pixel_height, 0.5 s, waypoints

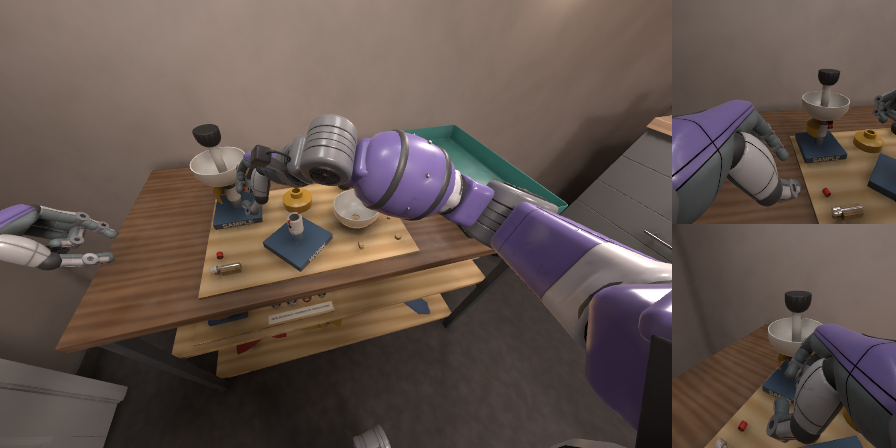R -178 282 322, -58 80 -16, -46 -16 87, 14, tips 17 26 107, 17 67 108, 6 43 74, -10 40 66. L -355 272 211, 50 79 36, 36 20 -91, 15, tips 15 -26 124, 15 -68 126, 6 -44 74, -10 -40 66. Base. Head -24 47. Camera 448, 0 73 68, 100 0 0

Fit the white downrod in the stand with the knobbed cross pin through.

R219230085506477477501t500500500i500500500m500500500r500500500 L132260119490517511501t500501500i500500500m500500501r500500500 B500500500
